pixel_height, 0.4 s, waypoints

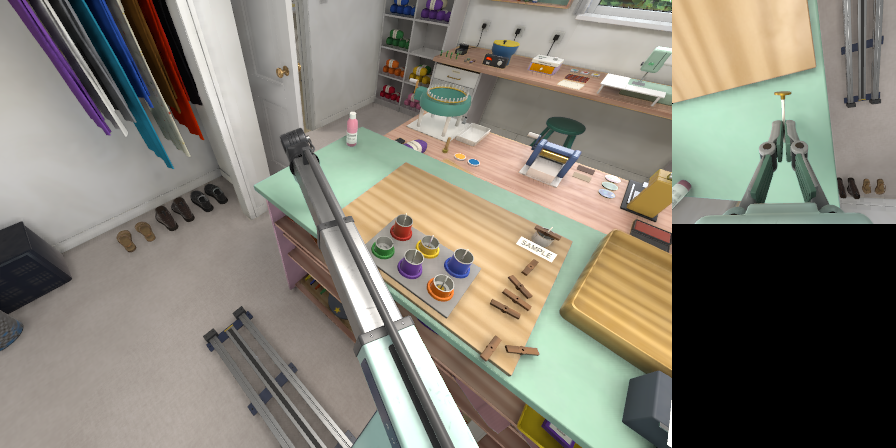R -80 630 713, 18 98 8, -81 19 -55, 2. Base. Camera 724, 0 74 68, 100 0 0

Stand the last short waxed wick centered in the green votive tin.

R324194130537523501498 B500500500
